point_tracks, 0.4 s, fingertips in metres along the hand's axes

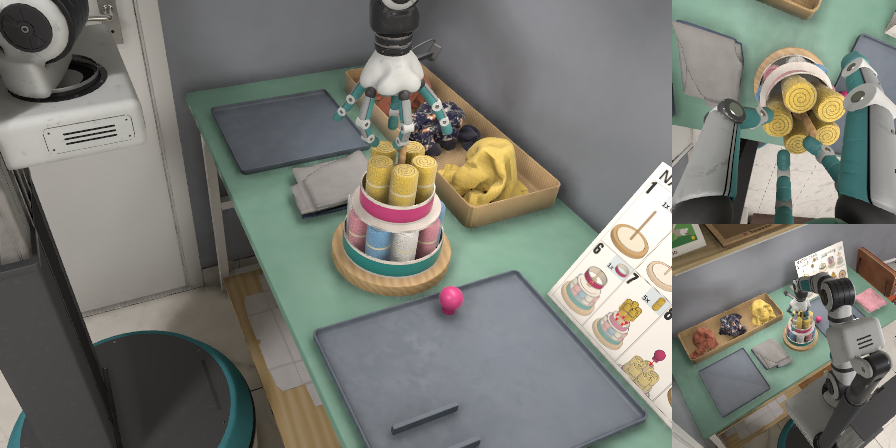R 93 -159 1018, 2 78 62, -25 60 -76, 51, tips 0 -33 146, 95 -31 142, 19 27 145, -20 27 146, -100 -32 140. Base. Camera 1574, 3 -76 -65
0: (391.3, 65.7, 0.943)
1: (392.1, 121.8, 1.044)
2: (384.6, 141.7, 0.991)
3 thumb: (0.000, -0.033, 0.146)
4 index: (0.095, -0.031, 0.142)
5 middle: (0.019, 0.027, 0.145)
6 ring: (-0.020, 0.027, 0.146)
7 little: (-0.100, -0.032, 0.140)
base: (0.000, 0.000, 0.000)

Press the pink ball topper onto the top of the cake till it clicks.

0: (425.1, 74.8, 0.883)
1: (419.2, 131.1, 0.990)
2: (416.0, 156.5, 0.929)
3 thumb: (0.000, -0.037, 0.147)
4 index: (0.111, -0.036, 0.131)
5 middle: (0.022, 0.030, 0.147)
6 ring: (-0.022, 0.031, 0.146)
7 little: (-0.109, -0.036, 0.132)
